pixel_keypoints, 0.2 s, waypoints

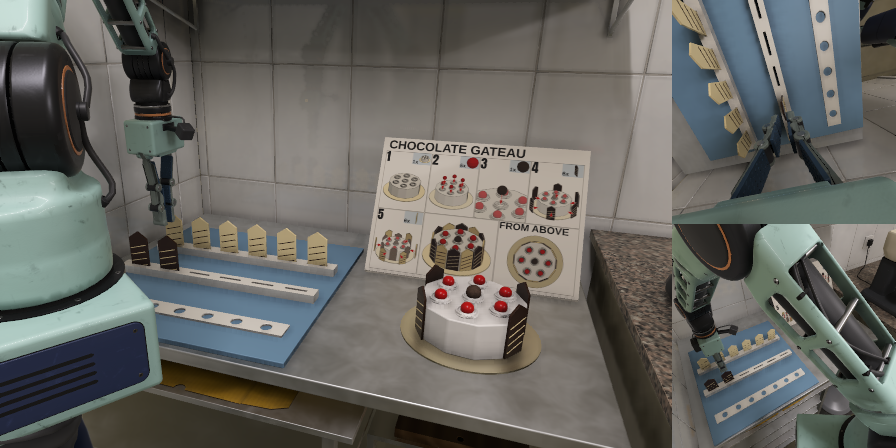R -333 -21 966, -2 94 34, -29 32 -90, 12. Base. Camera 1251, 2 -94 -33

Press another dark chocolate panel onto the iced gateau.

R323391500334479500323486500 B500500500
